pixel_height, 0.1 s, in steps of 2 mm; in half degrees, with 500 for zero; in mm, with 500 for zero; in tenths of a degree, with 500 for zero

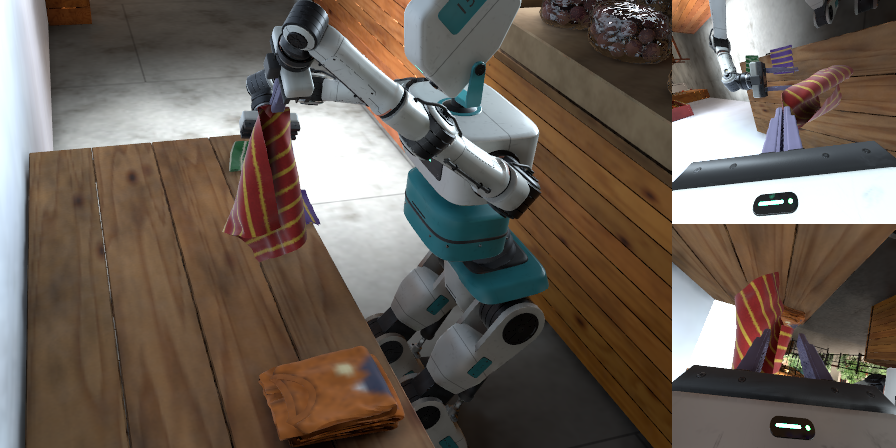R -80 830 1496, 21 50 -84, 94 14 31, 50. L -78 600 1372, -20 79 58, 25 62 -75, 2. Base. Camera 1864, 3 53 85, 100 -6 0

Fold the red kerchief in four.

L277103632500500500501
